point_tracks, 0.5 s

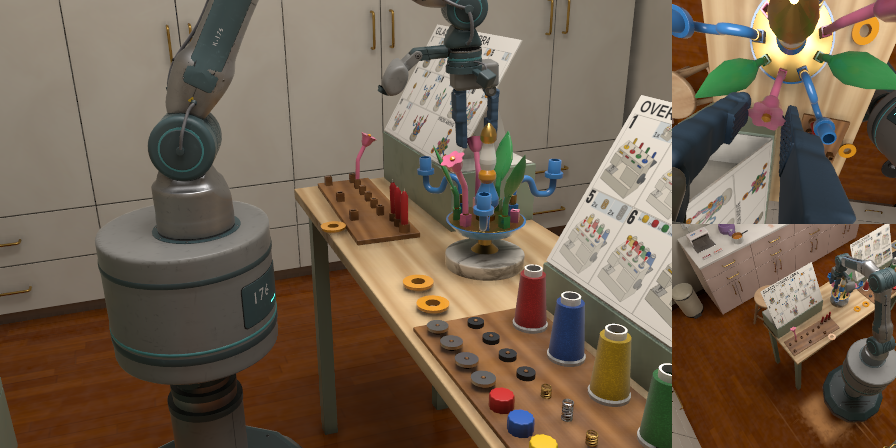R 250 -162 1344, 8 92 39, -99 12 -7, 37. Base. Camera 1330, -5 -93 -36
0: (463.7, 77.2, 1.297)
1: (478.9, 137.5, 1.346)
2: (450.0, 140.8, 1.342)
base: (0.000, 0.000, 0.000)

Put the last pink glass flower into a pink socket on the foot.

0: (463.4, 76.1, 1.296)
1: (482.4, 136.0, 1.346)
2: (445.8, 140.2, 1.341)
